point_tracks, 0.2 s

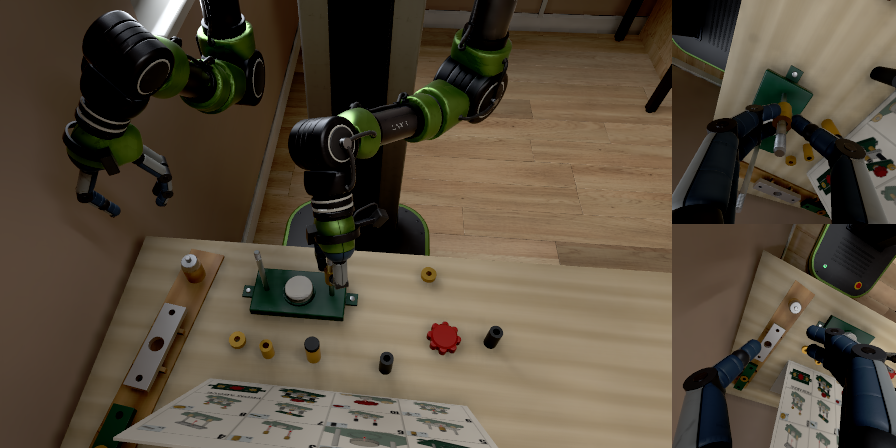R -298 -36 713, 1 60 80, 91 -34 24, 50, tips 0 -34 145, 12 33 147, -12 33 147. L -7 77 798, -4 59 81, 28 78 -55, 11, tips 0 15 145, 12 -12 146, -12 -14 146. Base. Camera 1542, -2 -59 -80
0: (102.4, 140.0, 0.616)
1: (111.1, 207.0, 0.704)
2: (158.3, 191.4, 0.721)
3: (0.000, -0.034, 0.145)
4: (0.012, 0.033, 0.147)
5: (-0.012, 0.033, 0.147)
10: (333.6, 227.6, 0.701)
11: (333.2, 276.9, 0.790)
12: (328.1, 261.6, 0.807)
13: (0.000, 0.015, 0.145)
14: (0.012, -0.012, 0.146)
15: (-0.012, -0.014, 0.146)
base: (0.000, 0.000, 0.000)

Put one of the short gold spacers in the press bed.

0: (102.3, 140.1, 0.616)
1: (110.8, 207.1, 0.704)
2: (158.5, 191.5, 0.721)
3: (0.000, -0.035, 0.145)
4: (0.012, 0.032, 0.147)
5: (-0.012, 0.032, 0.147)
10: (335.2, 243.6, 0.737)
11: (333.6, 286.6, 0.828)
12: (330.4, 276.9, 0.839)
13: (0.000, 0.005, 0.141)
14: (0.012, -0.004, 0.143)
15: (-0.012, -0.004, 0.143)
